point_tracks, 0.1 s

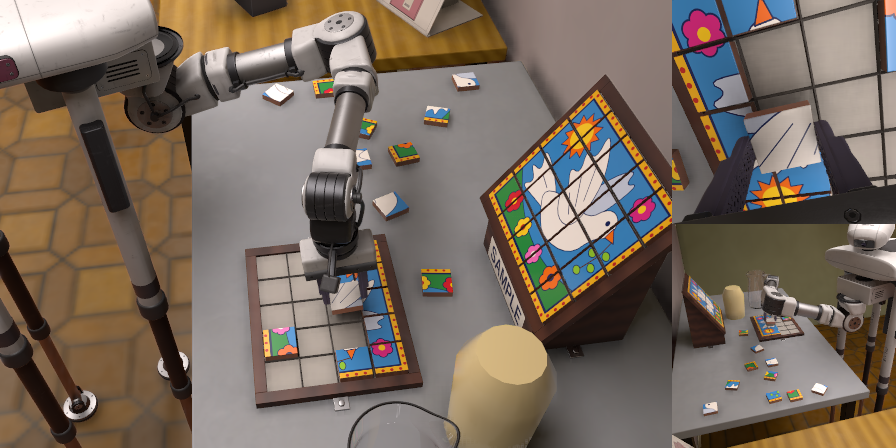R 14 111 1134, 10 67 73, -99 17 -1, 50. Base. Camera 960, -1 -68 -73
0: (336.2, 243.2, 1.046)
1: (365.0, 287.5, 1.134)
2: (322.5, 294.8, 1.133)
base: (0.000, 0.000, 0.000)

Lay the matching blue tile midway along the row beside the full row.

0: (334.8, 245.8, 1.049)
1: (362.4, 289.9, 1.138)
2: (322.4, 296.8, 1.137)
